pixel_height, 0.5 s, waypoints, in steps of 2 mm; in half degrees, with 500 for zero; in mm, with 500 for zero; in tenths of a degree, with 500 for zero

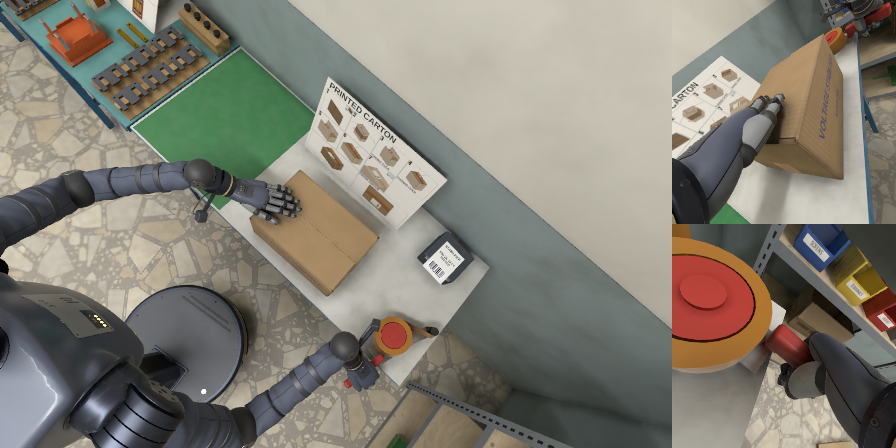R 221 1139 -108, 0 100 0, 66 1 -75, 0, tips 18 55 110, 21 36 78, 5 32 76, -9 27 73, -18 30 83. L -79 1014 328, 26 96 -4, -95 26 15, 30, tips 55 -104 74, 27 -143 95, 4 -154 102, -18 -145 97, -40 -123 85. Base. Camera 1969, 12 95 28, 99 -13 0

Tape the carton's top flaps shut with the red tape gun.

R364367434499496501500t508519488i499497497m500500498r500500498l502499498 L263211473500500505485t500500500i499500501m499508508r500500500l500500500 B500500500
